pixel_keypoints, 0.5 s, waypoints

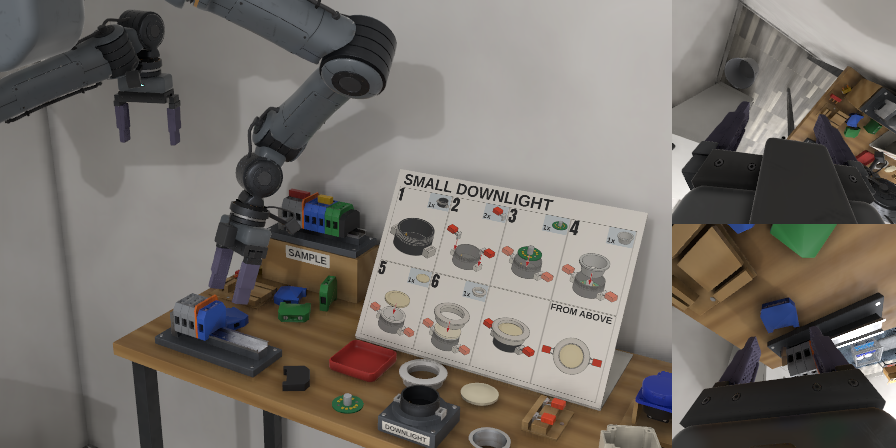R -187 114 1486, -26 95 14, 61 28 -74, 70. L -367 -172 1673, 0 93 36, 98 7 -19, 94. Base. Camera 707, 0 -93 -36

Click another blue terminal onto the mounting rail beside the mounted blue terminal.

R411535515380618512409644515 L309278500341371500288366500 B500500500
